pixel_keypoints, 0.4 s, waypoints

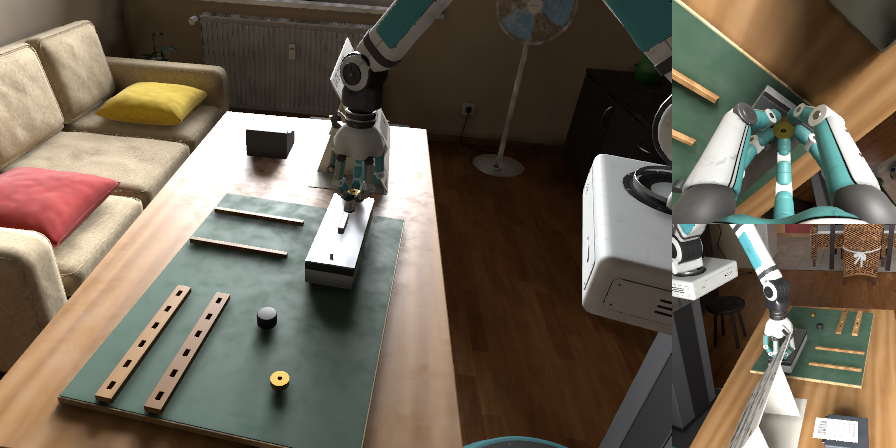R 38 -69 1083, -5 85 53, 89 28 -37, 23, tips 0 -20 146, 19 -7 147, 11 15 147, -12 16 147, -20 -6 146. Base. Camera 591, 5 -85 -53

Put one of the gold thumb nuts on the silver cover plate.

R522372501506447502528457499t500494500i506498500m503506500r497504500l495497500 B500500500
